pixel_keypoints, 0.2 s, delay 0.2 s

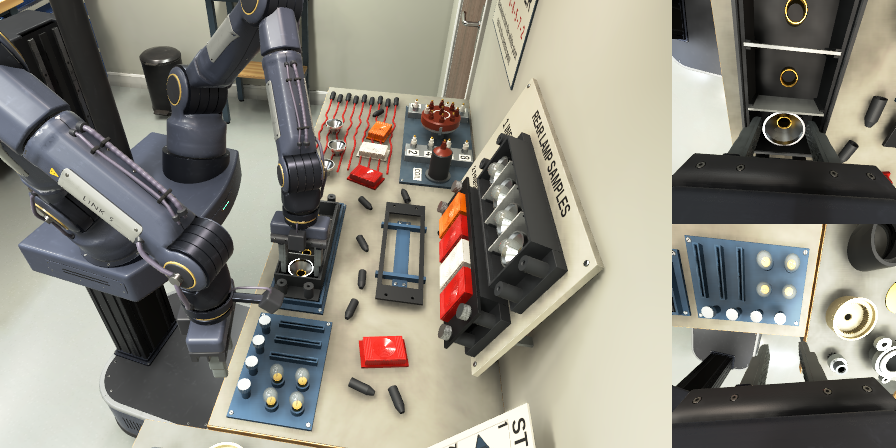R -173 202 726, -2 74 67, 2 67 -74, 37. L -73 89 987, -4 82 58, 99 12 -10, 58. Base. Camera 773, 2 -74 -67

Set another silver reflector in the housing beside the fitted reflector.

R375622500 L466457488486534489445527490 B500500500
